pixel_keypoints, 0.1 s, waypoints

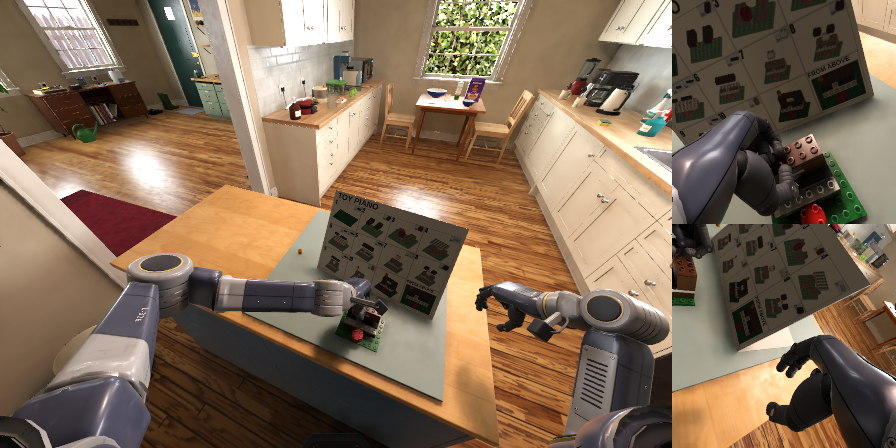R 389 229 559, -1 75 66, -31 -63 71, 40, tips 15 19 124, 24 74 125, 6 75 125, -10 40 66, -22 39 60. L 85 243 652, 23 78 58, -38 62 -69, 4, tips 18 -31 104, 19 -58 102, 6 -43 75, -10 -40 67, -21 -39 60. Base. Camera 1555, 0 -75 -66

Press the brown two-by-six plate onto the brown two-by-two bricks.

R679594503662650507645620497t500500500i500501500m500500500r500500500l500500500 L520591525525636516528622525t500501502i497488509m500500500r500500500l500500500 B500500500
